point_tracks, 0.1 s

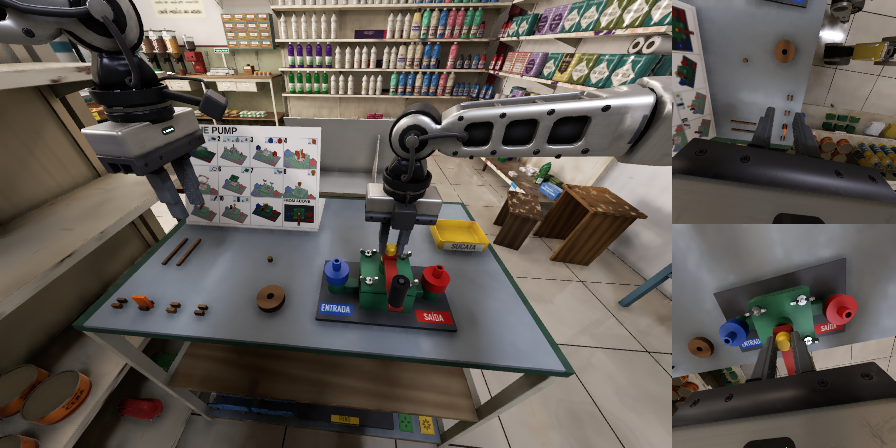R 104 43 423, 0 79 62, 100 6 -7, 21. L -224 -31 336, 0 78 62, -17 61 -77, 26. Base. Head -3 38. Camera 451, 0 -79 -62
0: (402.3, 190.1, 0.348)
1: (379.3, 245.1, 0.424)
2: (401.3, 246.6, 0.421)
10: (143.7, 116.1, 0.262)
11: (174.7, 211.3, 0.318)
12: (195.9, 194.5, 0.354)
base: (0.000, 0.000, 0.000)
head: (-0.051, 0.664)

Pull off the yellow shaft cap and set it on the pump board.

0: (402.2, 190.1, 0.348)
1: (384.7, 245.5, 0.423)
2: (395.7, 246.2, 0.422)
10: (143.8, 115.9, 0.262)
11: (174.6, 211.1, 0.318)
12: (195.9, 194.4, 0.354)
head: (-0.053, 0.662)
